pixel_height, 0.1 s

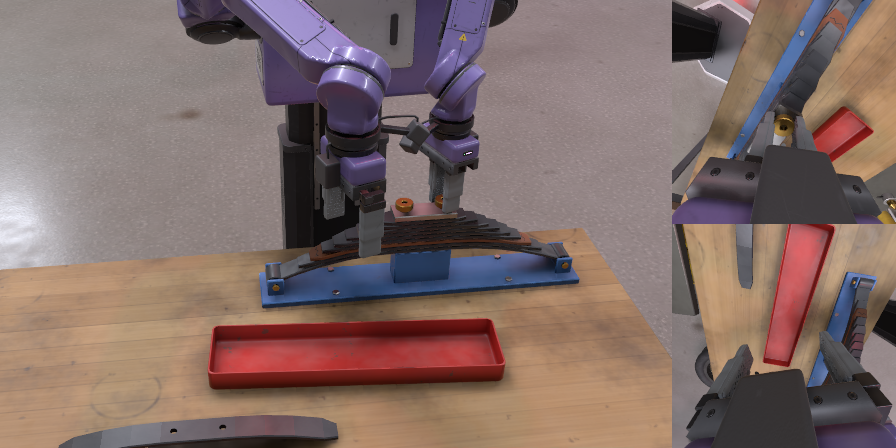R 24 631 962, 0 100 0, -45 0 90, 94. L 181 729 1198, 0 100 0, 48 0 -87, 27. Base. Camera 894, 0 55 84, 100 0 0

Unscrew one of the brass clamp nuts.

R350226263 L443197166500460500490
